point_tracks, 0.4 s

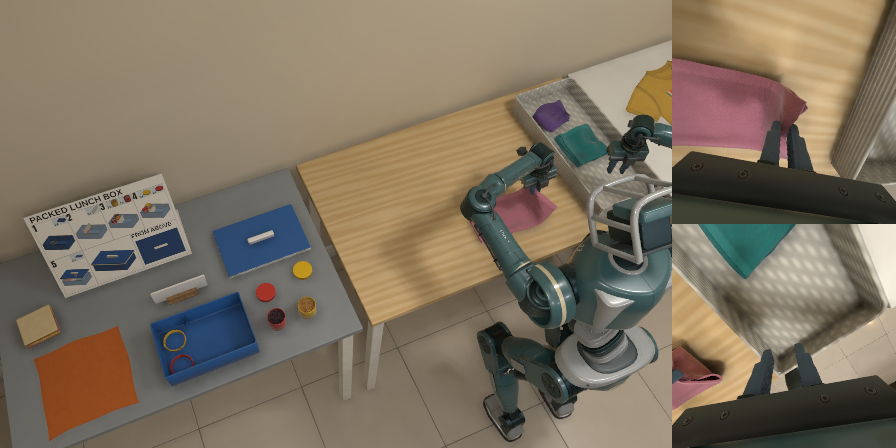R 925 -180 2036, 1 53 85, 100 2 -2, 30. L 672 -117 2082, 19 47 86, 93 -36 -1, 11. Base. Camera 2601, -1 -53 -85
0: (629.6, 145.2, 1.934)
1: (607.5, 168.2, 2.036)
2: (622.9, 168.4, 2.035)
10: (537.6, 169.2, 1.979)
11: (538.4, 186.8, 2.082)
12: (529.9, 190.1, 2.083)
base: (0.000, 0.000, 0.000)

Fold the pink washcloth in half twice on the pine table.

0: (629.4, 145.2, 1.934)
1: (607.4, 168.2, 2.037)
2: (622.8, 168.4, 2.036)
10: (507.9, 172.3, 1.936)
11: (516.7, 187.0, 2.035)
12: (509.4, 190.6, 2.039)
